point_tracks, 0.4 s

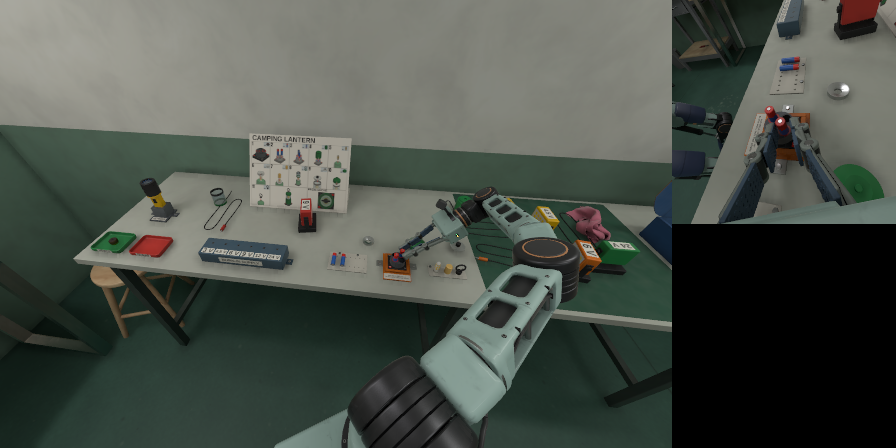R 235 86 851, -78 55 30, -17 -65 74, 21. Base. Camera 690, 0 -75 -66
0: (439.1, 229.6, 0.815)
1: (408.6, 253.9, 0.836)
2: (404.0, 244.8, 0.866)
base: (0.000, 0.000, 0.000)

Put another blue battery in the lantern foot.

0: (440.2, 223.3, 0.793)
1: (408.7, 248.2, 0.818)
2: (404.5, 239.3, 0.849)
